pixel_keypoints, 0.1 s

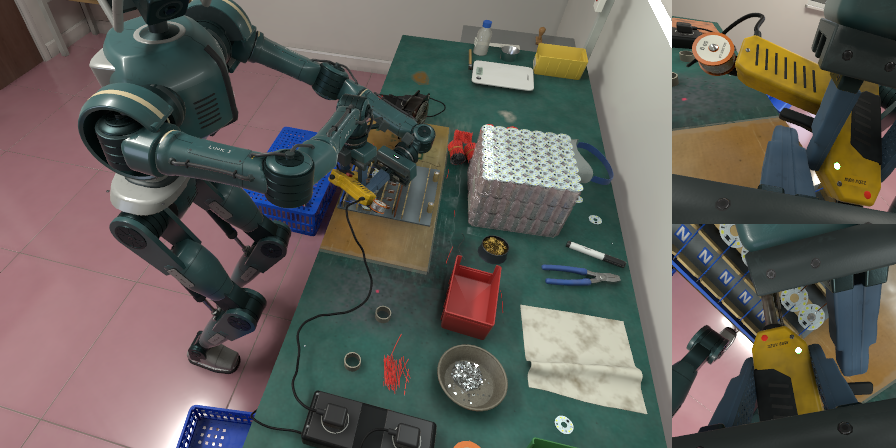R 46 -116 1161, 3 66 75, 71 51 -48, 46. L 83 -85 1133, -69 67 -28, -71 -53 47, 0. Base. Camera 868, 1 -68 -73

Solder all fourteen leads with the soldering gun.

R516374500509423498525438501 L563403500528444502536452498
